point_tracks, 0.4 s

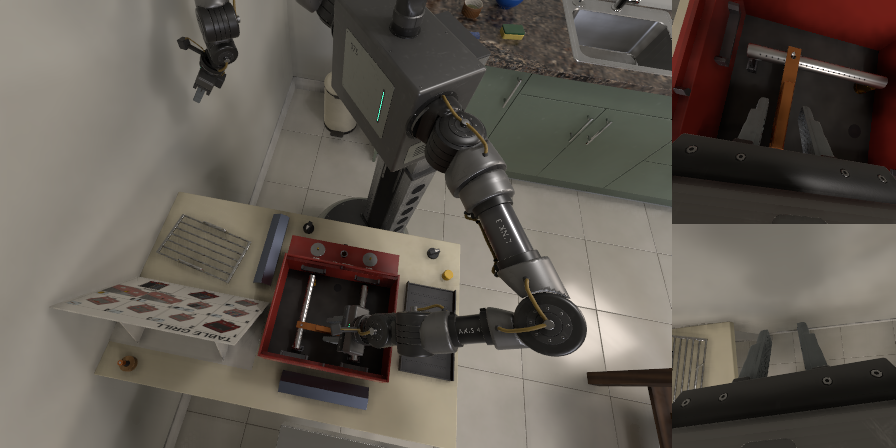R -421 -402 1022, -58 31 75, 10 -89 44, 33. L -16 284 888, -62 24 75, 19 -88 44, 38. Base. Camera 1027, 5 -44 -90
0: (209.8, 66.7, 0.932)
1: (196.0, 98.8, 1.011)
2: (200.8, 86.4, 1.034)
10: (359.2, 328.9, 0.798)
11: (331.2, 318.1, 0.901)
12: (327.0, 340.1, 0.876)
base: (0.000, 0.000, 0.000)

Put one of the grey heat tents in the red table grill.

0: (209.8, 66.7, 0.932)
1: (196.0, 98.8, 1.011)
2: (200.7, 86.4, 1.034)
10: (361.8, 328.6, 0.758)
11: (332.3, 316.7, 0.861)
12: (327.6, 341.0, 0.834)
